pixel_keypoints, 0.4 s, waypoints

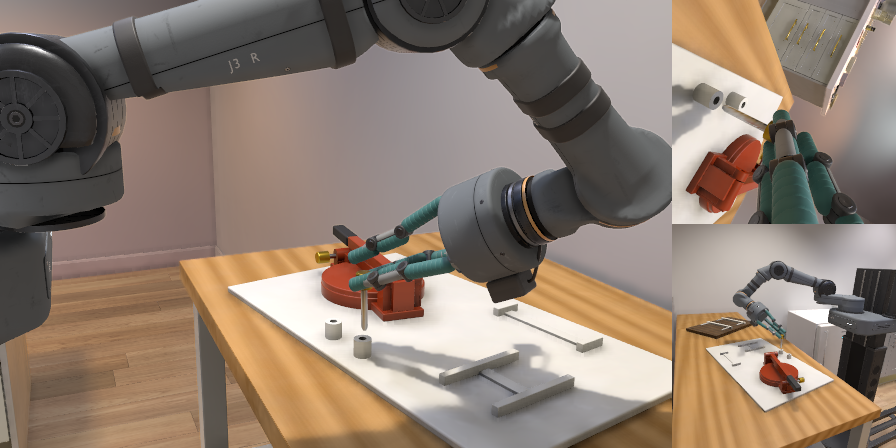R 34 52 759, -70 30 65, -72 -27 -64, 21. Base. Camera 353, 0 -97 -25

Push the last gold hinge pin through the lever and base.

R578459527526547521506549530 B500500500
